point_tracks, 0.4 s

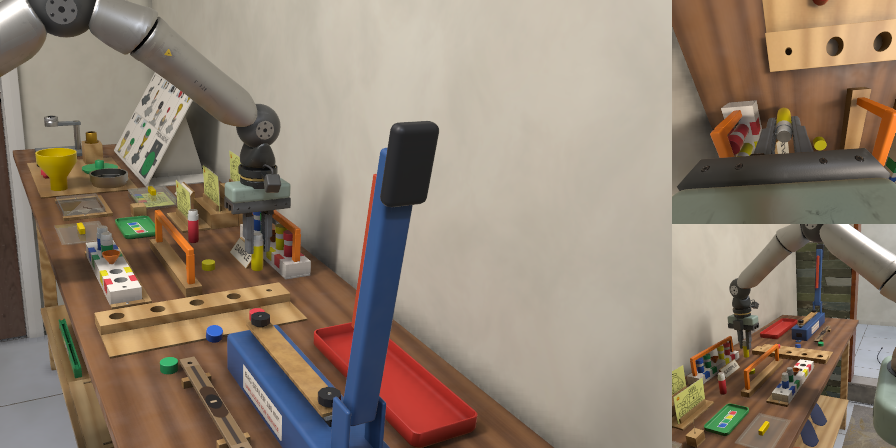R -146 39 1295, -5 94 33, -89 12 -45, 21. Base. Camera 537, 5 -94 -33
0: (256.9, 181.9, 1.255)
1: (266.6, 242.9, 1.304)
2: (246.0, 245.7, 1.285)
base: (0.000, 0.000, 0.000)

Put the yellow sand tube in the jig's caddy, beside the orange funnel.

0: (230.6, 144.6, 1.221)
1: (240.6, 208.7, 1.269)
2: (221.1, 210.9, 1.252)
